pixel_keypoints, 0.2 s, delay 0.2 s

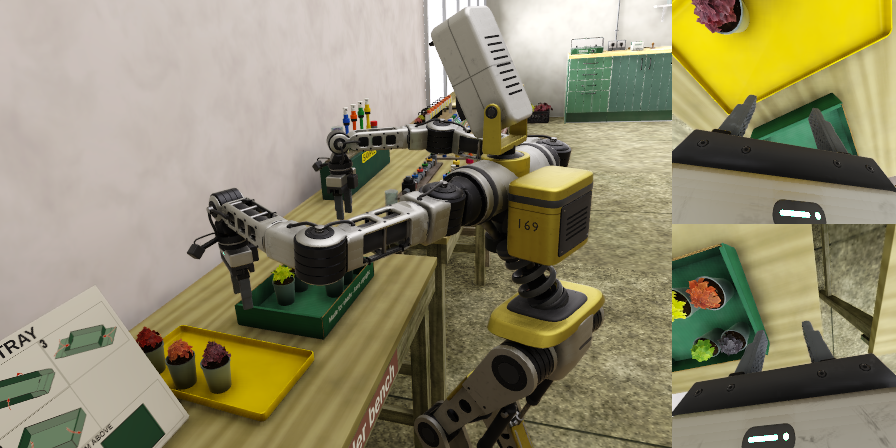R 25 -35 1513, 9 93 35, 41 -35 84, 50. L -204 156 1125, 9 93 35, -41 -28 87, 74. Base. Camera 1454, -9 -93 -35

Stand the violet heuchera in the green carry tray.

L375559419380625425390656419 B500500500
